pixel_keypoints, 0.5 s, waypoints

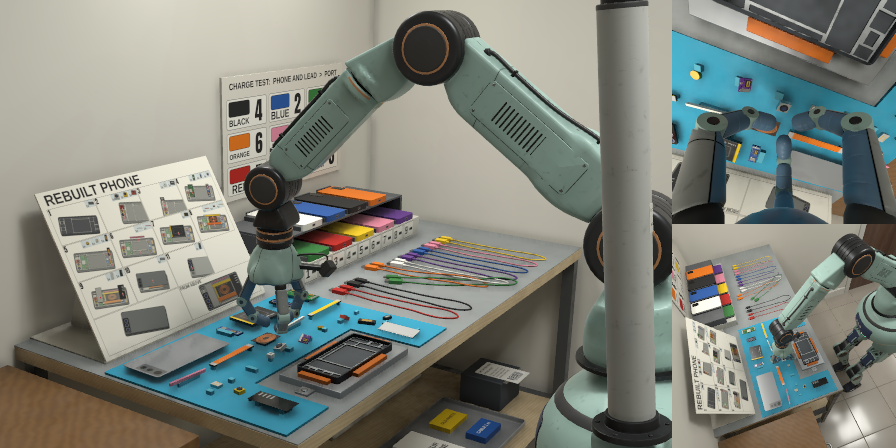R -100 173 1527, 0 95 32, -70 23 -68, 21, tips 0 -18 133, 16 9 132, -16 9 132. Base. Camera 614, 1 -96 -26

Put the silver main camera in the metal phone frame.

R422556500451647494425658507t500500500i500500500m500500500 B500500500
